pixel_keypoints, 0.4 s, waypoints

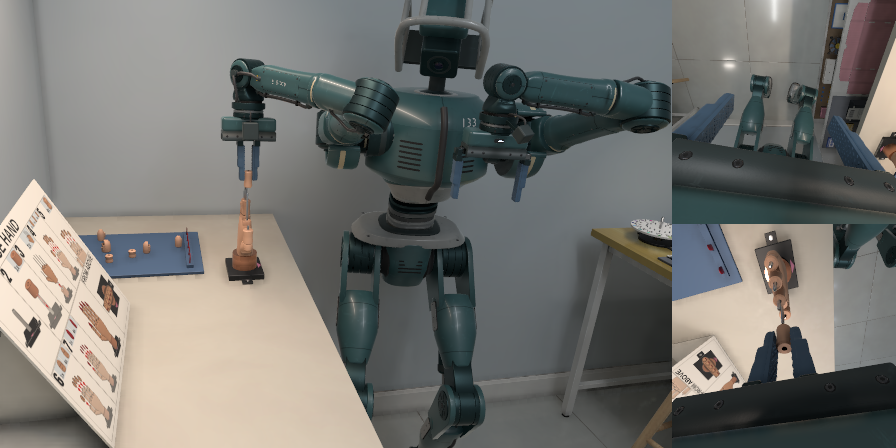R -189 -106 1244, -4 97 23, 96 -2 27, 16. L 286 -59 1109, -7 94 34, -100 -5 -8, 110. Base. Camera 586, 7 -94 -34

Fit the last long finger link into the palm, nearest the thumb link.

R412355507404439507418439506 L658360500 B500500500
